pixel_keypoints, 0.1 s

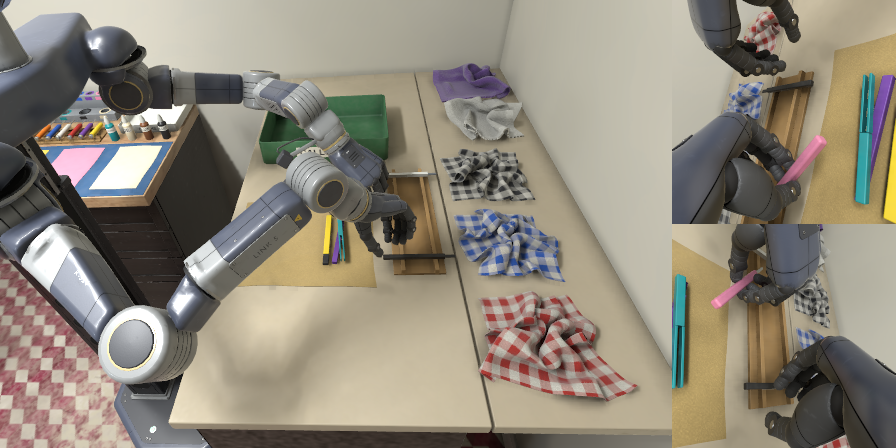R 88 36 758, 29 79 54, 59 -59 55, 23, tips 15 28 124, 21 67 126, 4 66 125, -12 67 122, -28 69 109. L 65 -50 883, 26 54 80, -70 -46 54, 6, tips 16 -35 124, 22 -57 126, 4 -56 125, -12 -51 122, -27 -52 109. Base. Camera 641, -7 -72 -70

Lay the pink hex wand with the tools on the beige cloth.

R537447502550537506558517504t500500500i500501500m500500500r500500500l500500500 L510416485518467487525472492t499486495i499511496m500503499r500502499l500500500 B500500500
